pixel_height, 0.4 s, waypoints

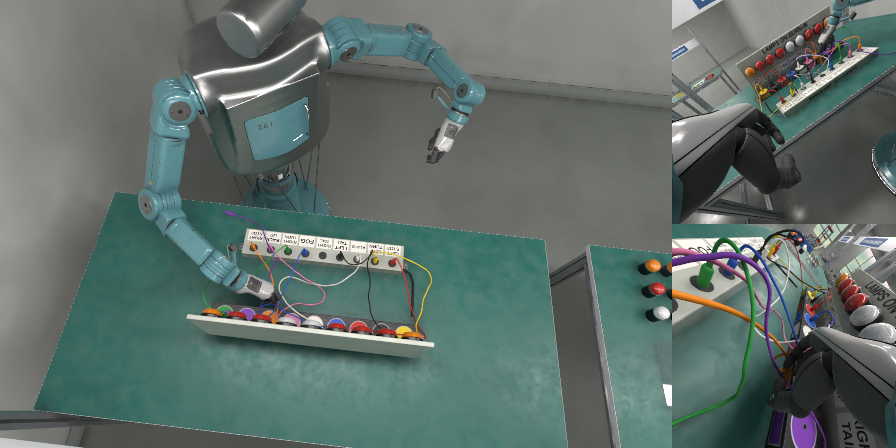R -179 1253 321, -2 100 -9, 96 -1 -28, 10, tips 18 30 106, 18 65 108, 6 43 74. L 334 1104 753, -25 97 5, 19 0 98, 10, tips 18 -29 106, 18 -65 107, 6 -44 74. Base. Camera 1293, 3 91 41, 100 -3 0

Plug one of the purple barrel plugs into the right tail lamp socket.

R263297038500500500499t500500500i500500500m500500501 L428154189500500500499t500500499i500500500m500500500 B500500500
